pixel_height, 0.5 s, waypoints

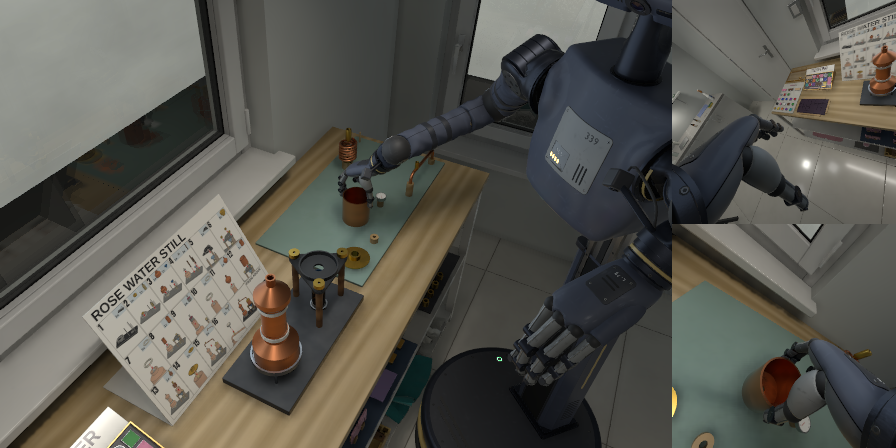R 73 990 1229, 0 100 0, -79 0 61, 75, tips 15 0 125, 24 90 126, 6 90 125, -10 40 66, -22 39 60. L 280 557 410, 0 100 0, 94 0 33, 96, tips 15 12 123, 21 -106 124, 4 -106 125, -13 -107 122, -28 -104 102. Base. Camera 1077, 1 66 75, 100 -2 0

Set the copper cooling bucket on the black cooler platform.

R354190120500497500482t502538497i499481499m500481497r500500495l501501495 L559344521 B500500500
